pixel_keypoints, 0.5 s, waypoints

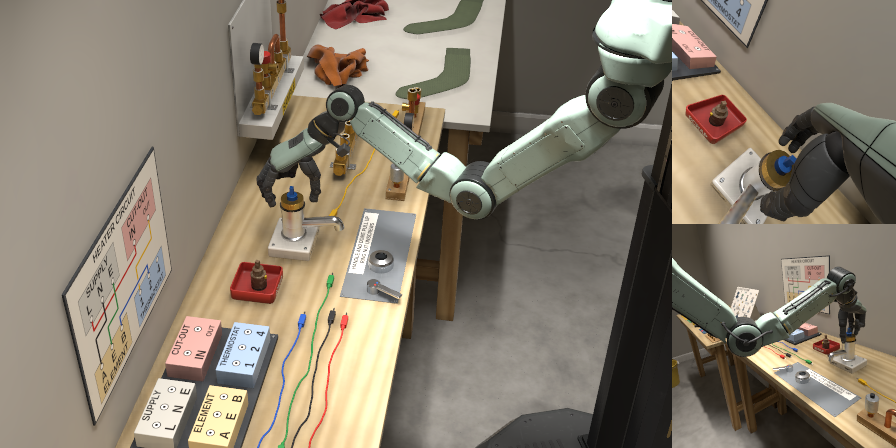R -101 -62 2256, 0 79 61, -100 4 -6, 75, tips 19 7 149, 31 102 150, 8 102 150, -13 48 79. Base. Camera 1471, -1 -79 -61

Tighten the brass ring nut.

R453394500473457500436460500t500508500i500494500m500495500r500500499 B500500500
